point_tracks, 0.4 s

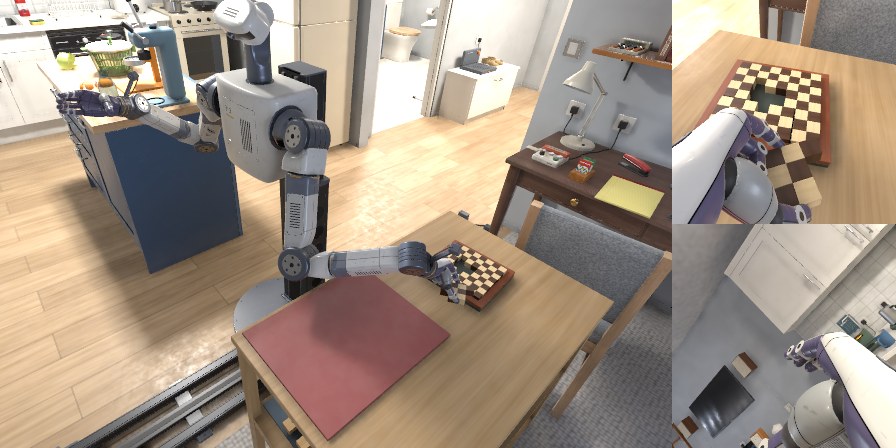R -694 -333 1098, 31 45 -84, -88 -19 -43, 96, tips 15 -12 123, 21 106 124, 4 106 125, -13 107 122, -28 104 102. L 341 187 1117, 54 80 26, -32 47 -82, 42, tips 15 -8 124, 15 -85 125, 6 -45 63, -10 -43 56, -22 -41 51. Base. Camera 883, 5 -80 -60
0: (94.2, 95.4, 1.198)
1: (109.0, 109.9, 1.123)
2: (60.8, 96.4, 1.073)
3: (0.015, -0.012, 0.123)
4: (0.021, 0.106, 0.124)
5: (0.004, 0.106, 0.125)
6: (-0.013, 0.107, 0.122)
7: (-0.028, 0.104, 0.102)
10: (435.5, 256.0, 1.086)
11: (454.7, 296.1, 1.091)
12: (456.3, 282.6, 1.142)
13: (0.015, -0.008, 0.124)
14: (0.015, -0.085, 0.125)
15: (0.006, -0.045, 0.063)
16: (-0.010, -0.043, 0.056)
17: (-0.022, -0.041, 0.051)
base: (0.000, 0.000, 0.000)

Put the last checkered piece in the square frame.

0: (94.2, 95.3, 1.198)
1: (109.0, 109.9, 1.123)
2: (60.8, 96.4, 1.073)
10: (438.5, 254.7, 1.086)
11: (459.9, 287.6, 1.119)
12: (455.8, 276.7, 1.158)
13: (0.016, -0.028, 0.123)
14: (0.016, -0.065, 0.123)
16: (-0.011, -0.043, 0.056)
17: (-0.021, -0.041, 0.051)
